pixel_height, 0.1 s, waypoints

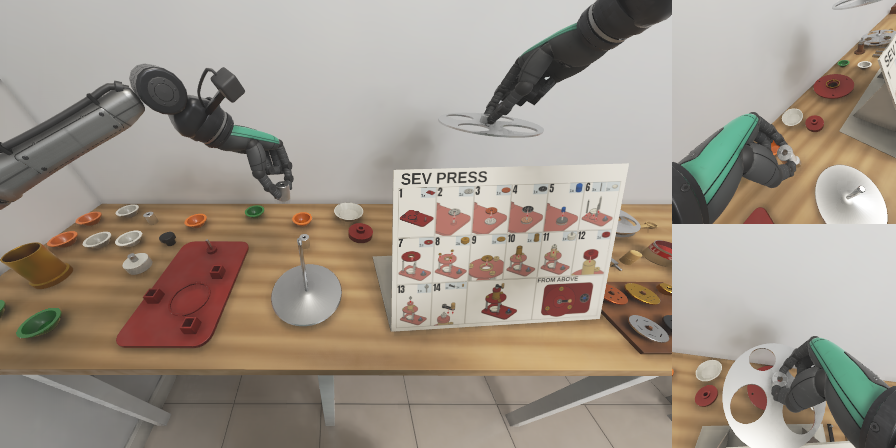R 283 106 439, -37 92 10, 28 1 96, 10, tips 16 29 124, 15 64 125, 7 45 62, -10 43 56, -22 42 51. L -106 228 384, 30 94 -14, -44 0 -90, 10, tips 15 -30 124, 15 -65 125, 6 -45 63, -10 -42 56, -22 -42 51. Base. Head 0 32. Camera 436, 0 64 77, 100 0 0

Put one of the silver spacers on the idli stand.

R492112331500502500490t502510497i502489497m500500501r501500500l501499501 L283211202499505500490t500490498i501510498m500500500r501500501l501500500 B500500500 E500499
